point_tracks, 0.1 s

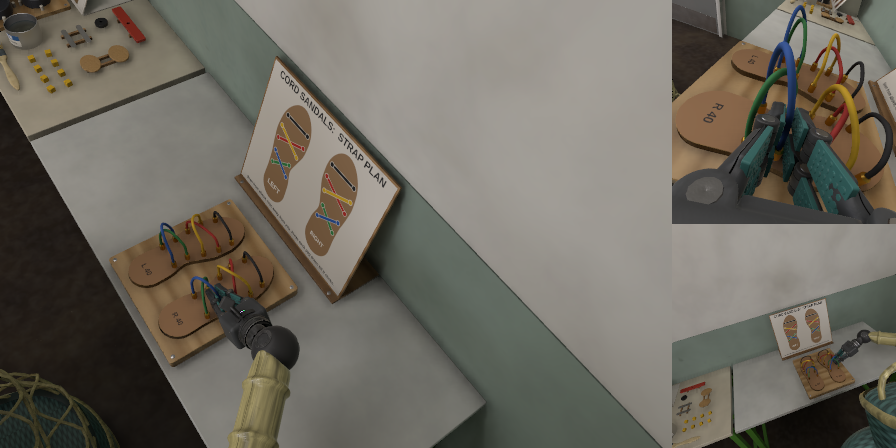R -244 157 1242, -59 -30 75, 77 -48 41, 10. Base. Camera 1206, 8 -56 -82
0: (245.4, 322.6, 1.152)
1: (212.2, 301.8, 1.236)
2: (224.3, 294.2, 1.248)
base: (0.000, 0.000, 0.000)

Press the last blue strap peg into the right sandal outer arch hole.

0: (246.4, 323.6, 1.151)
1: (215.2, 301.9, 1.238)
2: (223.5, 296.6, 1.246)
